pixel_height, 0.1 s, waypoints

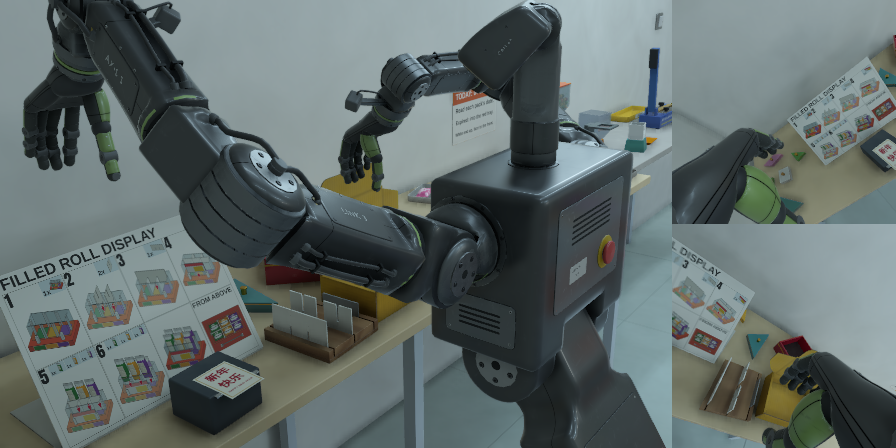R 31 377 1285, -1 100 0, -61 0 79, 58, tips 15 10 124, 21 83 126, 4 83 125, -12 84 122, -27 84 109. L -320 217 865, 0 100 0, 74 0 -67, 96, tips 15 12 123, 21 -106 124, 4 -106 125, -13 -107 122, -28 -104 102. Base. Camera 740, -2 34 94, 100 5 0

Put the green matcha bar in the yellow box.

R385189332500512500497t500507500i500497500m500499500r500495500l500497500 L086164522500500500500
